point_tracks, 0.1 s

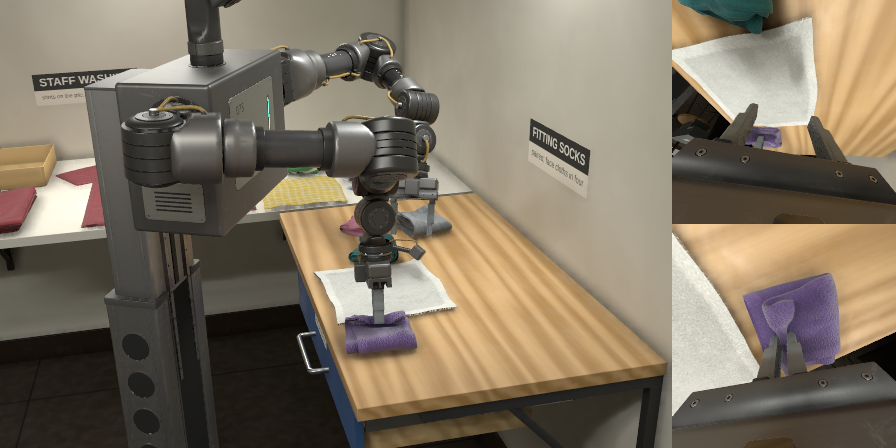R 87 188 1607, 5 98 17, 6 17 -98, 10. L 174 15 1819, -6 100 -5, 98 4 -20, 70. Base. Camera 1608, -3 -93 -37
0: (375.2, 257.8, 1.587)
1: (376.8, 313.3, 1.622)
2: (378.4, 317.4, 1.593)
10: (413.1, 177.6, 1.825)
11: (430.2, 230.3, 1.810)
12: (391.0, 228.5, 1.828)
base: (0.000, 0.000, 0.000)

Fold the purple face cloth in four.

0: (376.5, 258.1, 1.587)
1: (377.5, 311.9, 1.632)
2: (379.9, 318.6, 1.588)
10: (413.2, 177.7, 1.825)
11: (430.2, 230.3, 1.810)
12: (391.1, 228.5, 1.828)
